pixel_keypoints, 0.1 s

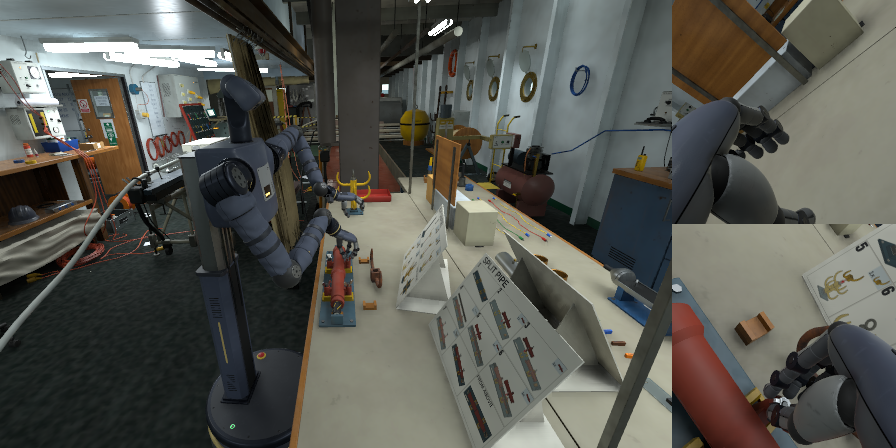R 45 131 1366, 4 93 36, 91 -18 36, 6, tips 12 34 125, 24 50 125, 5 60 125, -12 61 122, -28 52 109. L 97 -61 1629, 39 76 53, -90 44 2, 63, tips 15 -8 124, 20 -86 125, 4 -86 125, -12 -87 121, -27 -88 110. Base. Camera 708, -3 -93 -37

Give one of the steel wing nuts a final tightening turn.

R509502492506542491513539494t500497499i500505499m500504500r500504500l499505500 L509452500510487500526474500t499501500i500500500m500500500r500500500l500497499 B500500500
